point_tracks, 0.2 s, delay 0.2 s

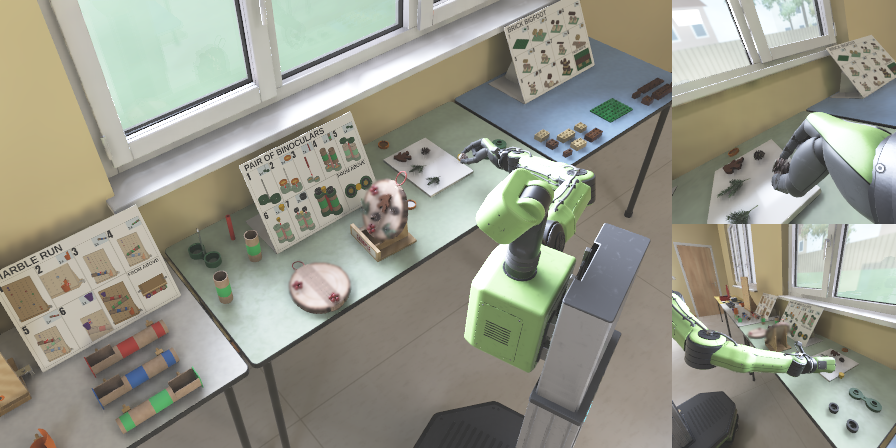R 430 -226 2174, -74 26 61, 20 -79 58, 12, tips 15 27 124, 16 65 125, 7 44 66, -10 43 58. Base. Camera 1480, -6 -71 -70
0: (495.9, 143.2, 2.100)
1: (463.3, 158.9, 2.165)
2: (464.1, 151.9, 2.183)
3: (0.015, 0.027, 0.124)
4: (0.016, 0.065, 0.125)
5: (0.007, 0.044, 0.066)
6: (-0.010, 0.043, 0.058)
base: (0.000, 0.000, 0.000)

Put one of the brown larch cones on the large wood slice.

0: (489.6, 140.0, 2.080)
1: (459.0, 160.6, 2.137)
2: (457.7, 155.9, 2.148)
3: (0.015, 0.033, 0.123)
4: (0.016, 0.059, 0.124)
5: (0.007, 0.044, 0.065)
